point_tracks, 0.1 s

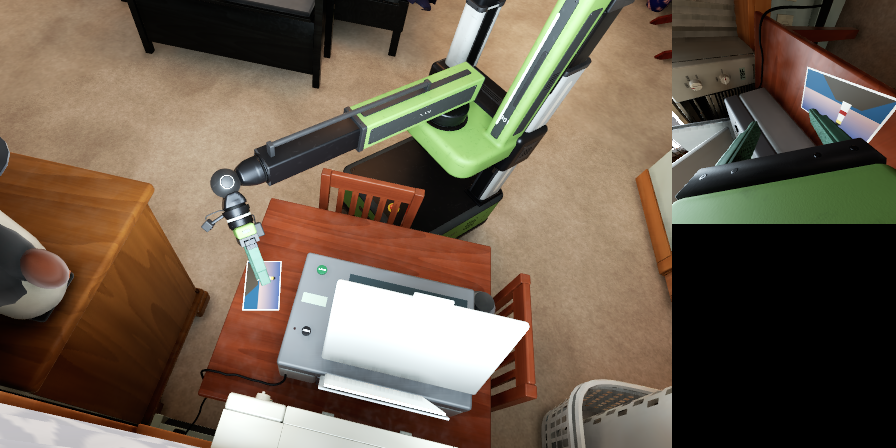R -192 137 1023, 33 93 14, -32 -3 95, 84. Camera 1053, 8 -53 -85
0: (244.3, 232.8, 1.007)
1: (264.1, 279.1, 0.974)
2: (258.3, 272.9, 1.073)

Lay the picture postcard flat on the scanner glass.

0: (246.8, 240.4, 1.012)
1: (266.7, 287.5, 0.995)
2: (258.6, 276.7, 1.090)
